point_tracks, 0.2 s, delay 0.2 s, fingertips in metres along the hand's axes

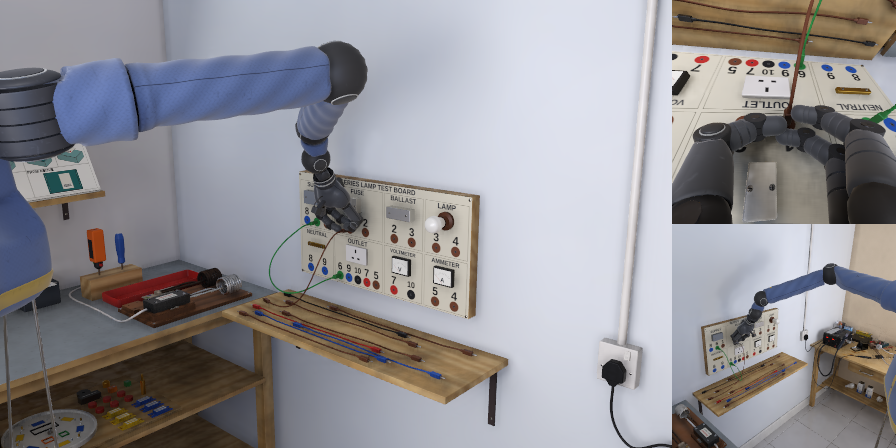R 30 12 2002, 31 70 65, -76 -22 61, 0, tips 0 -8 158, 15 17 162, -15 1 158. Base. Camera 1577, -1 -97 -24
0: (332.1, 197.0, 1.924)
1: (348.0, 227.9, 1.995)
2: (342.6, 226.3, 2.008)
3 thumb: (0.000, -0.008, 0.158)
4 index: (0.015, 0.017, 0.162)
5 middle: (-0.015, 0.001, 0.158)
base: (0.000, 0.000, 0.000)

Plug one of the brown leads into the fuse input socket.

0: (334.3, 196.7, 1.928)
1: (350.1, 227.5, 1.999)
2: (344.8, 225.9, 2.012)
3 thumb: (0.000, 0.010, 0.145)
4 index: (0.015, -0.004, 0.150)
5 middle: (-0.015, -0.011, 0.150)
